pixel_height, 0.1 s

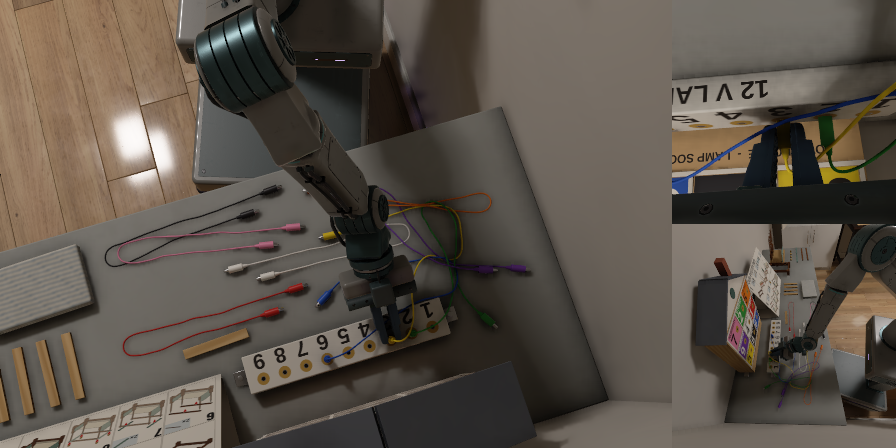R 80 1263 87, 23 58 -78, 96 1 28, 10. Camera 1309, -1 98 21, 100 1 0

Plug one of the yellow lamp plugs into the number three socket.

R388332032502500501490
